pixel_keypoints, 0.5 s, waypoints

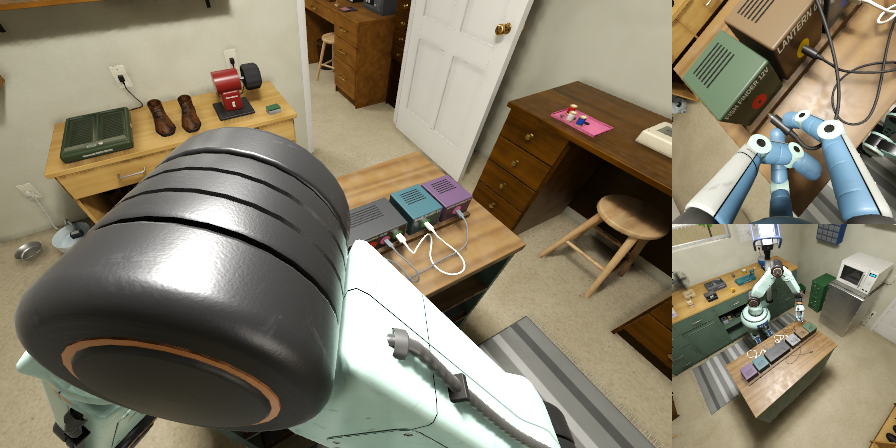R -237 216 587, 6 -1 100, 56 83 -3, 18, tips 0 29 102, 12 0 146, -9 -3 142. Base. Camera 1527, 0 -67 -75

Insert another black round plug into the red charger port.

R345699564378653551384667551t500500500i483497491m518499490 B500500500
